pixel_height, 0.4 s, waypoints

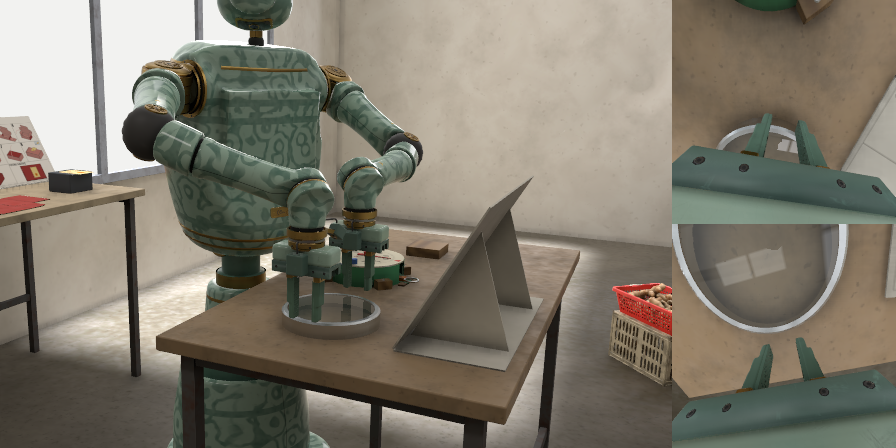R -46 405 1172, -1 100 0, 91 1 -42, 34. L 52 407 1366, 0 100 1, 91 0 -42, 34. Base. Camera 458, 0 21 98, 100 -2 0

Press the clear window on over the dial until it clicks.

R304315045500500500500 L355284046500498500500 B500500500
